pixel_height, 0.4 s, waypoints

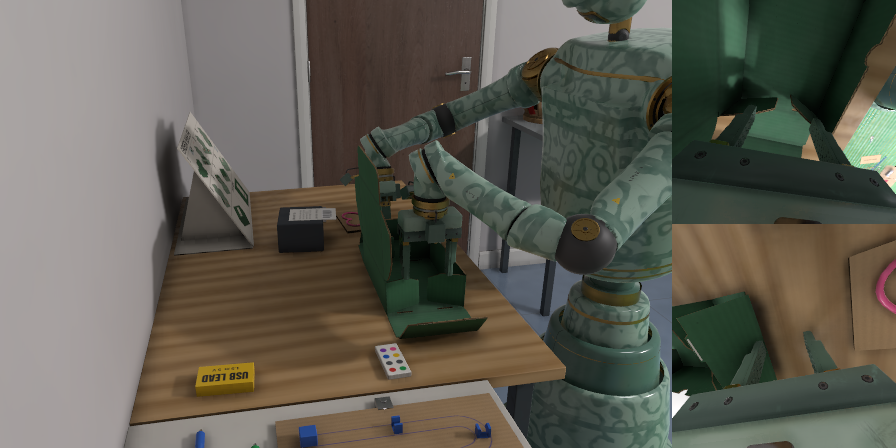R 104 563 1326, 5 95 -31, -15 31 94, 54. L 163 512 1006, -1 100 0, 99 1 16, 75. Base. Camera 595, -1 38 93, 100 3 0

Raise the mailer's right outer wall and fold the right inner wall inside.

R386226055461500494501 L426275071500499499501 B500500500
